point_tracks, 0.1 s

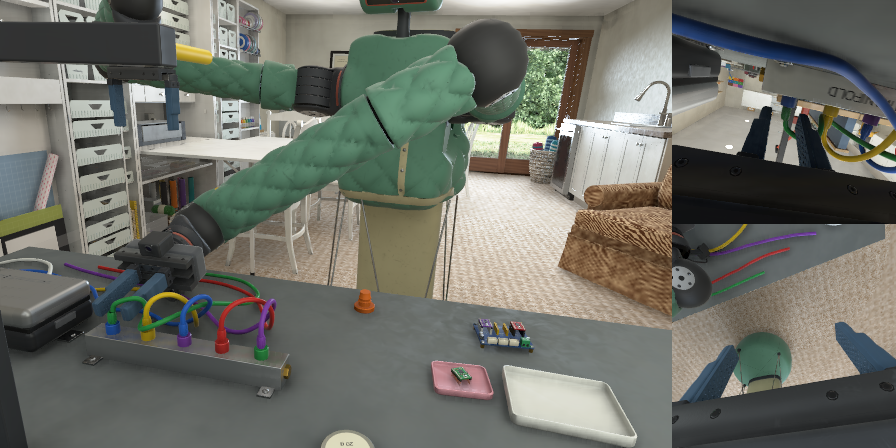R -350 -188 789, -4 96 28, -94 -13 30, 110. L -269 101 527, -22 46 -86, 98 10 -20, 28. Camera 316, 4 -96 -28
0: (139.0, 50.9, 0.755)
1: (174.2, 122.8, 0.769)
2: (117.1, 118.8, 0.809)
10: (170.0, 254.4, 0.630)
11: (133.3, 308.2, 0.522)
12: (99.2, 302.7, 0.532)

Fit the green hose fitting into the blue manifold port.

0: (139.0, 51.0, 0.755)
1: (174.2, 122.9, 0.769)
2: (117.0, 118.9, 0.809)
10: (177.5, 239.2, 0.644)
11: (143.7, 288.6, 0.536)
12: (110.0, 283.6, 0.546)
